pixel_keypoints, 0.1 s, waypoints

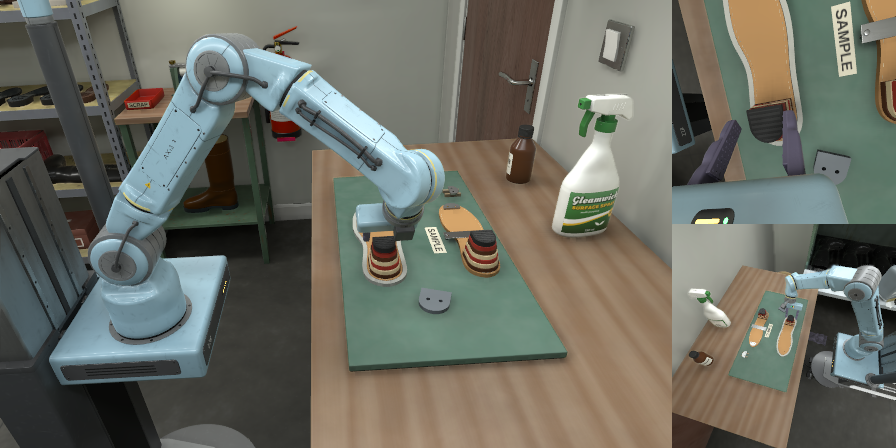R 114 17 889, 1 45 89, 100 -6 2, 51. Base. Camera 584, -4 -85 -52

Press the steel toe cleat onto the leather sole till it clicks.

R570444489543495491580492491 B500500500
